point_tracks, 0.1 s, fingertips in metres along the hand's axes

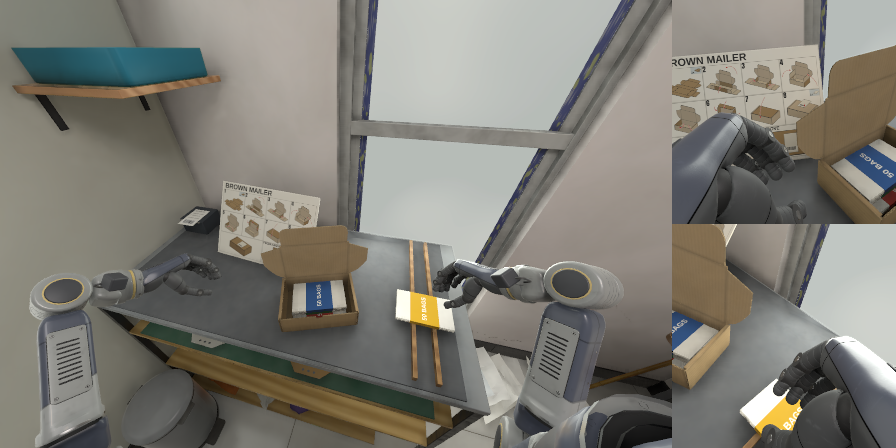R 255 168 528, -39 74 55, -16 -65 75, 28, tips 15 25 124, 21 68 126, 4 68 125, -13 69 122, -28 71 109. L -313 147 560, 61 56 56, -14 77 -62, 27, tips 15 -26 124, 21 -68 125, 4 -68 125, -12 -69 121, -28 -71 109. Base. Camera 1510, 0 -79 -62
0: (481.1, 261.5, 0.462)
1: (448.4, 303.4, 0.510)
2: (437.9, 285.5, 0.546)
3 thumb: (0.015, 0.025, 0.124)
4 index: (0.021, 0.068, 0.126)
5 middle: (0.004, 0.068, 0.125)
6 ring: (-0.013, 0.069, 0.122)
7 little: (-0.028, 0.071, 0.109)
10: (159.2, 259.7, 0.492)
11: (205.0, 291.1, 0.545)
12: (214.2, 273.3, 0.574)
13 thumb: (0.015, -0.026, 0.124)
14 index: (0.021, -0.068, 0.125)
15 middle: (0.004, -0.068, 0.125)
16 ring: (-0.012, -0.069, 0.121)
17 little: (-0.028, -0.071, 0.109)
base: (0.000, 0.000, 0.000)

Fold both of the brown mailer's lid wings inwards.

0: (479.7, 260.9, 0.463)
1: (447.4, 302.8, 0.512)
2: (436.9, 285.0, 0.547)
5 middle: (0.004, 0.068, 0.126)
10: (159.2, 259.5, 0.494)
11: (204.9, 290.8, 0.547)
12: (214.0, 273.1, 0.576)
13 thumb: (0.015, -0.025, 0.124)
